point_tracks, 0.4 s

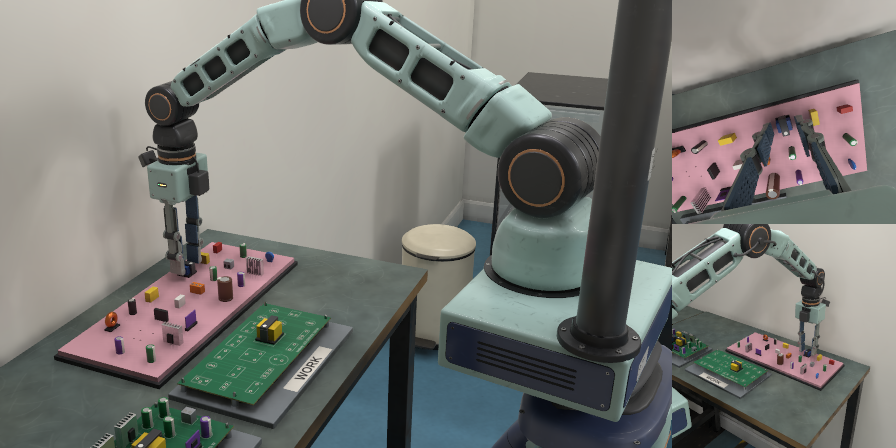R -267 58 1395, 0 92 40, 40 -36 84, 40. Base. Camera 630, 0 -92 -39
0: (179.2, 192.6, 1.347)
1: (174.9, 262.4, 1.370)
2: (193.8, 249.1, 1.420)
base: (0.000, 0.000, 0.000)

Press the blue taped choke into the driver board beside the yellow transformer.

0: (179.3, 195.7, 1.350)
1: (174.9, 265.4, 1.372)
2: (193.8, 252.0, 1.422)
